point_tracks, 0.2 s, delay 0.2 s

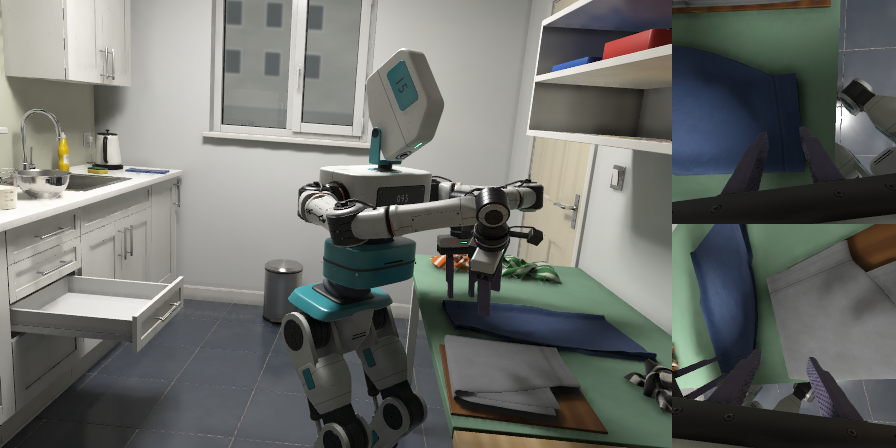R 346 167 1207, 15 77 61, -48 60 -64, 70. L 353 194 1514, 3 98 20, -100 4 -3, 48. Base. Camera 1353, 7 -98 -20
0: (489.8, 257.8, 1.134)
1: (494.3, 283.4, 1.236)
2: (482.5, 311.1, 1.178)
10: (460.7, 250.5, 1.490)
11: (448.0, 292.2, 1.513)
12: (471.8, 291.2, 1.515)
base: (0.000, 0.000, 0.000)

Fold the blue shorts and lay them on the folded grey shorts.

0: (489.7, 257.8, 1.130)
1: (494.8, 283.3, 1.232)
2: (482.2, 311.0, 1.176)
10: (456.3, 250.4, 1.496)
11: (443.2, 291.6, 1.521)
12: (467.2, 291.1, 1.520)
